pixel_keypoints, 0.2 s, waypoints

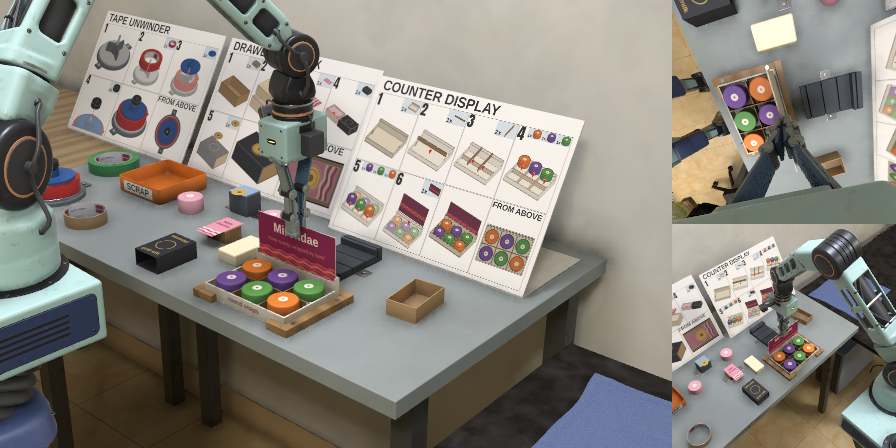R -65 1 1570, 1 92 40, 66 -30 69, 1. Base. Camera 739, 0 -92 -40

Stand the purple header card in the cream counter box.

R457397501456504502462500500 B500500500
